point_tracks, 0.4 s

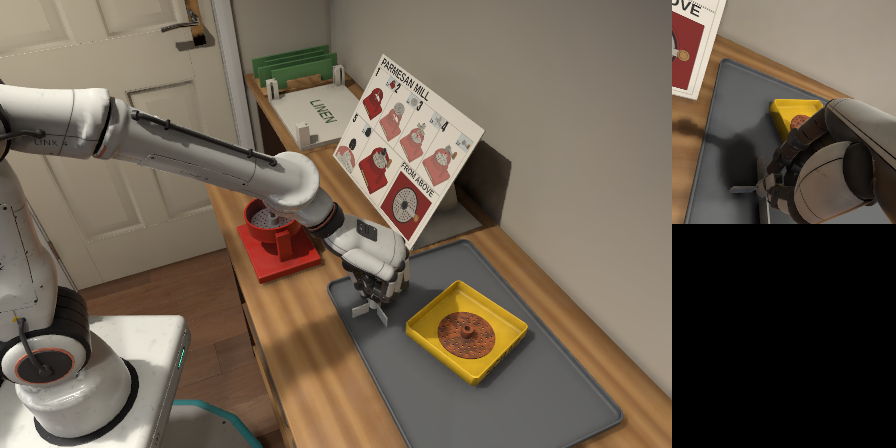R 71 123 950, 3 75 66, 100 2 -8, 4, tips 20 53 177, 35 82 179, 9 74 176, -14 57 91, -30 56 82. Camera 786, -4 -75 -66
0: (374.2, 242.0, 0.871)
1: (366.7, 288.5, 0.951)
2: (379.5, 288.9, 0.949)
3: (0.020, 0.053, 0.177)
4: (0.035, 0.082, 0.179)
5: (0.009, 0.074, 0.176)
6: (-0.014, 0.057, 0.091)
7: (-0.030, 0.056, 0.082)

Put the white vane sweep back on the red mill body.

0: (374.9, 216.4, 0.834)
1: (368.2, 267.1, 0.913)
2: (379.3, 267.4, 0.911)
3: (0.022, 0.064, 0.173)
4: (0.033, 0.073, 0.176)
5: (0.009, 0.073, 0.175)
6: (-0.014, 0.058, 0.084)
7: (-0.029, 0.057, 0.077)
